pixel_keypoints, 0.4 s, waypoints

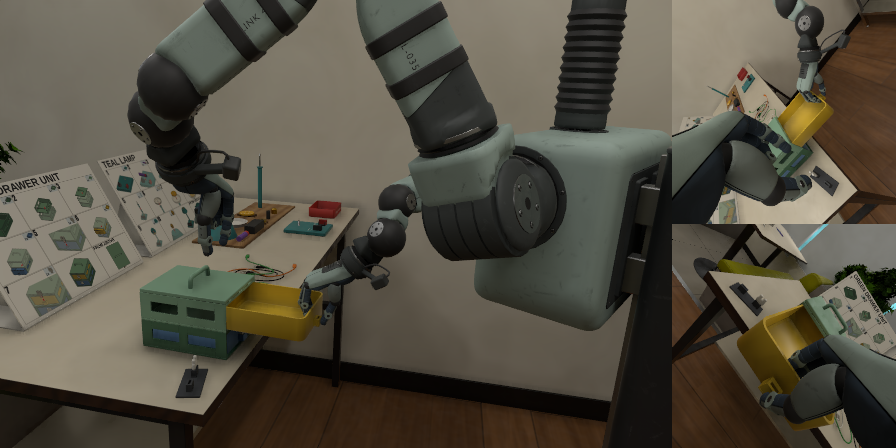R -38 174 990, -19 94 28, -98 -20 0, 10, tips 12 24 105, 17 48 105, 3 46 105, -11 43 103. L -164 25 725, -3 96 27, -24 25 -94, 19, tips 12 -17 104, 13 -61 105, 5 -37 63, -9 -34 55. Base. Camera 1323, 4 -96 -27

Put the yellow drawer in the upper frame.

R477547504470637505460633505t499513496i501493497m500496498r501498499 L378395500372533497387519503t500501500i500500500m500500500r500500500 B500501499
